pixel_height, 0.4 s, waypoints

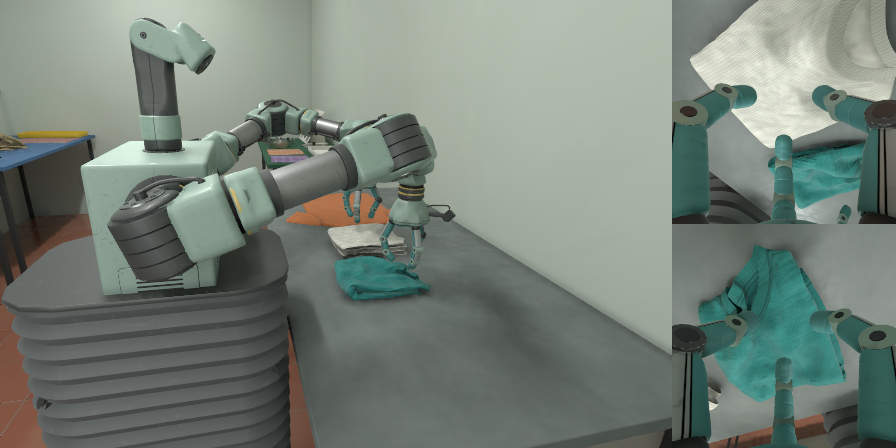R 177 388 895, 0 100 0, -71 0 -70, 51, tips 0 -34 147, 29 17 147, -29 17 146. L 79 369 1172, 0 100 0, 96 0 29, 55, tips 0 36 147, 31 -17 147, -31 -18 147. Base. Camera 473, 1 32 95, 100 -2 0

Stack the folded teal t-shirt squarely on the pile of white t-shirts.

R409260085500500500501t500500500i500500500m500500500 L361216104500500500501t500499499i500500500m500500500 B500518500
